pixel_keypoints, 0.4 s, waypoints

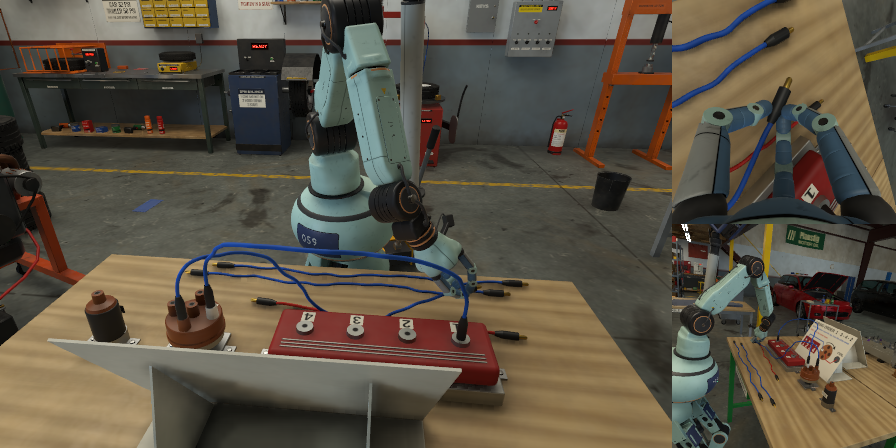R 263 134 822, 62 69 36, 33 19 -92, 7, tips 0 -24 146, 7 1 147, -4 1 147. Base. Camera 555, -1 -90 -44

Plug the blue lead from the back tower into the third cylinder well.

R602493452620579419636576415t500514495i478490485m519489485 B500500500
